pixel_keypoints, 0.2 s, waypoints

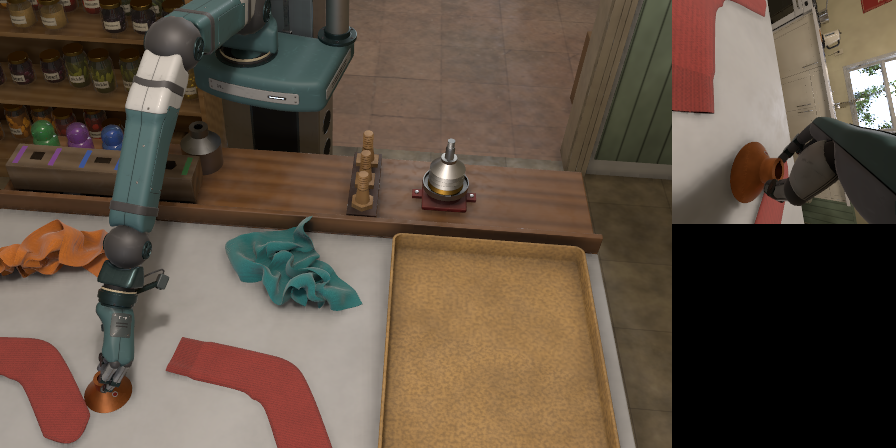R -402 266 1319, -47 73 50, 31 66 -68, 17, tips 15 23 125, 16 66 125, 6 44 66. Base. Camera 1163, 0 -72 -70

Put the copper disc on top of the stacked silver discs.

R292659500268719496269734504t500507499i500495499m500500500 B500500500
